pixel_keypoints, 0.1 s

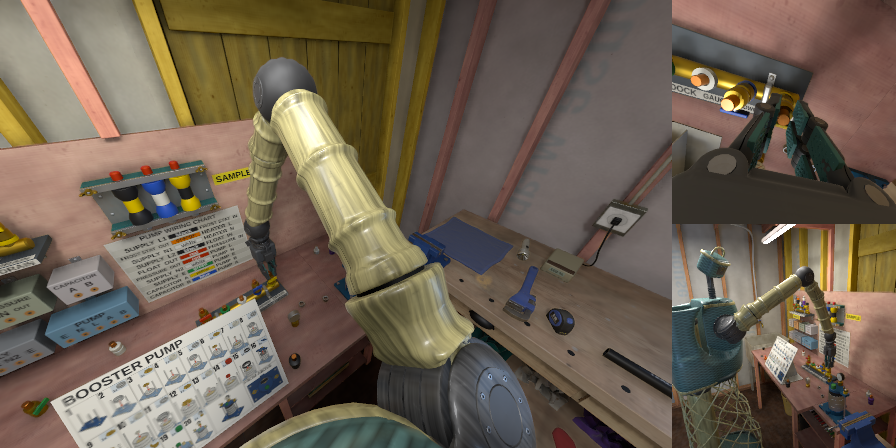R -277 195 922, 0 82 58, 74 -39 55, 19. Base. Head -49 35. Camera 821, 0 -81 -58

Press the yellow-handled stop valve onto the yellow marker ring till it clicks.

R427536499424576489439562508 B500500500
